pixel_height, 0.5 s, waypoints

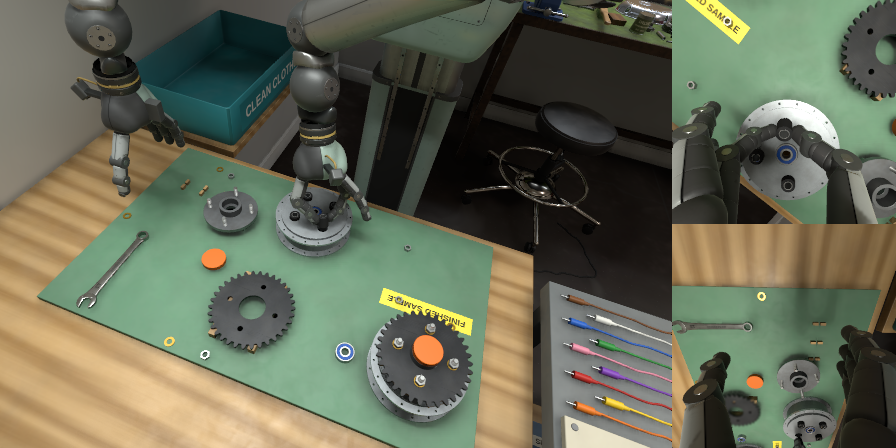R -293 480 532, 0 100 1, 24 0 97, 126, tips 0 -74 145, 23 72 147, 0 72 147, -23 72 147. L 30 531 474, 13 95 -28, -96 6 -27, 13, tips 0 17 144, 23 -78 145, 0 -14 146, -23 -86 142. Base. Camera 626, 8 76 65, 99 -10 0

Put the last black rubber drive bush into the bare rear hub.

R147159145501500500500t500500500i500500500m500500500r500500500 L321217086503498497487t500483493i500500500m500527487r500497498 B500500500
